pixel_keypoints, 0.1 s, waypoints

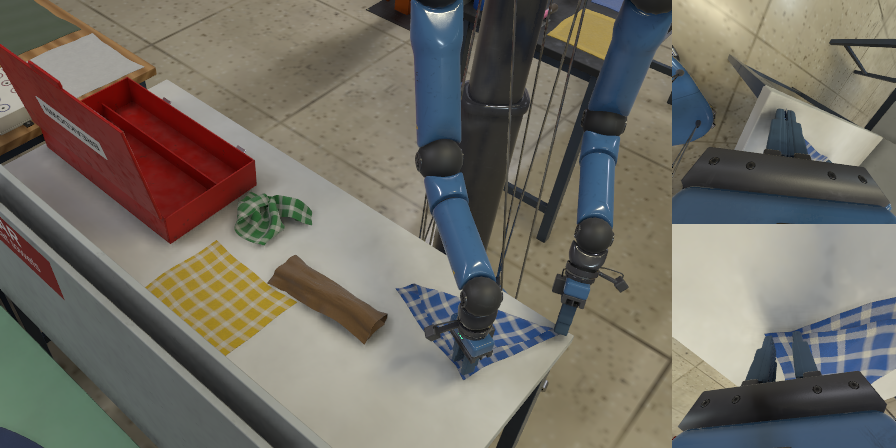R 270 292 1500, -2 69 72, -40 -67 63, 26. L 500 230 1571, -20 92 32, -32 25 -92, 2. Base. Camera 1305, 3 -69 -72

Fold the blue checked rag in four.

R635654500632719499619689501 L740581499723655502723651498 B499500500
